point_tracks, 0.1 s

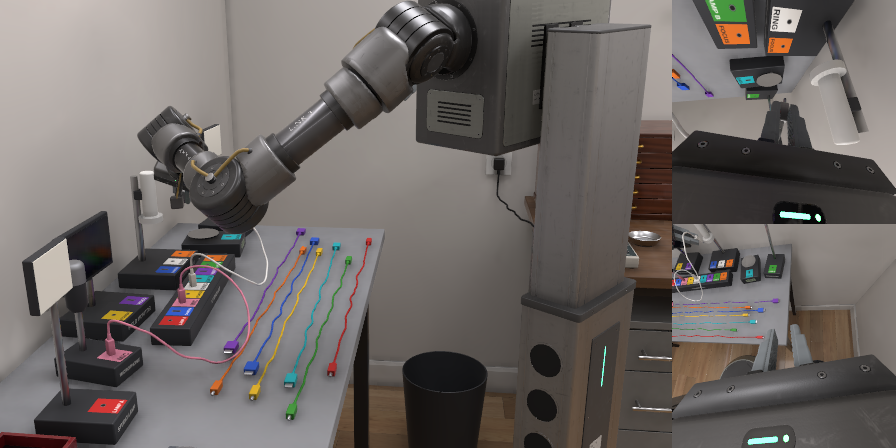R 175 -331 1920, -69 70 17, -8 -31 95, 20. L -329 -61 1626, -18 43 89, -94 -33 -3, 12. Base. Camera 625, -2 -95 -31
0: (437.3, 58.6, 1.900)
1: (404.8, 94.4, 1.901)
2: (402.2, 92.2, 1.939)
10: (182.5, 167.6, 1.520)
11: (175.7, 192.5, 1.626)
12: (189.7, 197.4, 1.627)
base: (0.000, 0.000, 0.000)

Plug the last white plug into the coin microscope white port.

0: (437.2, 58.7, 1.900)
1: (404.8, 94.4, 1.901)
2: (402.2, 92.2, 1.939)
10: (177.9, 178.0, 1.532)
11: (171.6, 210.0, 1.628)
12: (181.0, 210.7, 1.632)
